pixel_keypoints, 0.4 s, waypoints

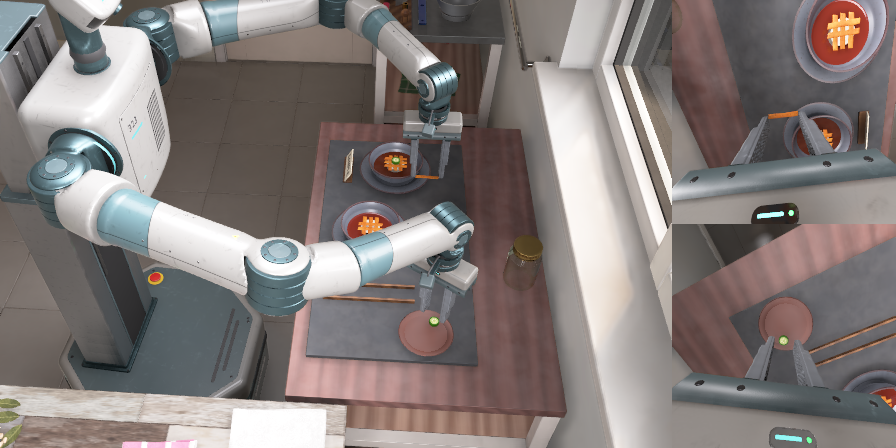R 204 177 1438, 1 67 74, -80 -44 41, 35. L 219 -127 1671, 2 67 74, -100 -5 7, 54. Base. Camera 1255, -1 -67 -74

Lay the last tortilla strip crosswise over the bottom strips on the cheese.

R603574500609637500586618500 L552393470535449472564453472 B499500500
